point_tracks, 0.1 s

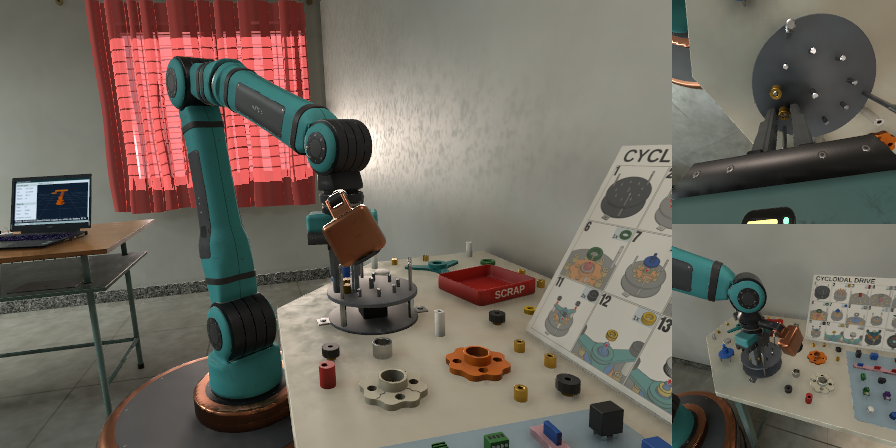R 17 99 706, 6 98 17, 100 -4 -9, 20. Camera 282, -6 -98 -17
0: (341.2, 211.2, 0.685)
1: (333.3, 283.5, 0.707)
2: (357.3, 282.7, 0.704)

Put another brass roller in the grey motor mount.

0: (340.9, 207.5, 0.685)
1: (330.6, 280.0, 0.707)
2: (359.5, 279.0, 0.703)
